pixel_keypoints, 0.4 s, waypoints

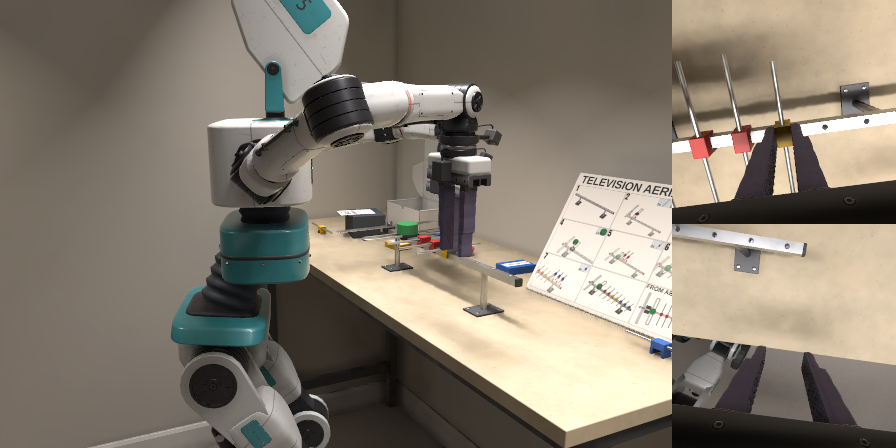R 218 41 1099, 1 98 21, 41 19 -89, 46. L 257 49 1370, 1 98 21, 41 19 -89, 19. Base. Camera 452, -1 -98 -21

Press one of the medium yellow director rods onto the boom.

R619434500606526500628538500 L613453500618534495604527505 B500500500
